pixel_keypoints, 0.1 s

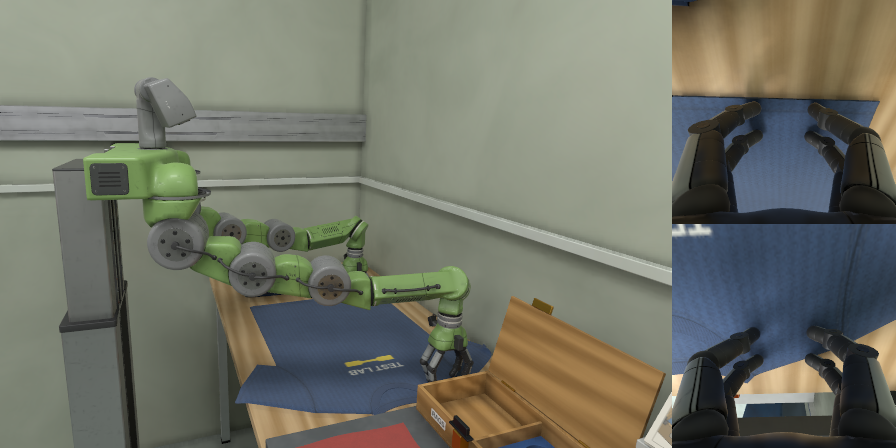R 278 392 1165, -2 98 22, 94 -6 34, 51, tips 18 -34 147, 18 33 147, -18 33 147, -18 -34 147. L 67 263 1720, -2 98 21, 94 -5 34, 52, tips 18 34 147, 18 -34 146, -18 -34 146, -18 34 146. Base. Camera 650, 2 -98 -22

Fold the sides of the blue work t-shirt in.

R611665500593733499620725501t500500500i500500500m500500500r500500500 L518558500526602502507605499t500500500i500500500m500500500r500500500 B500500500
